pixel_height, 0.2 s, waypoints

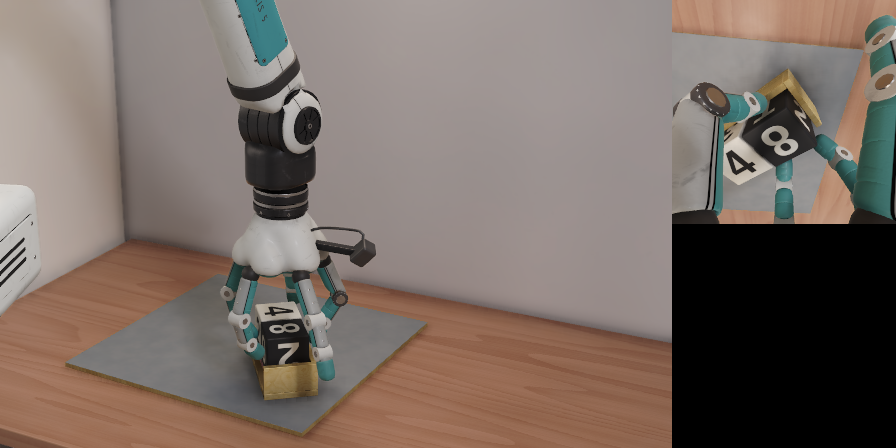R -58 548 1143, -1 100 1, -98 0 -20, 60, tips 0 -38 147, 98 -32 141, 22 30 147, -22 31 147, -98 -32 141. Base. Camera 618, 0 34 94, 100 -1 0

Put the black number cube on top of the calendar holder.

R280321086500500500501t500499500i512496491m500501500r500500500l487496490 B500500500
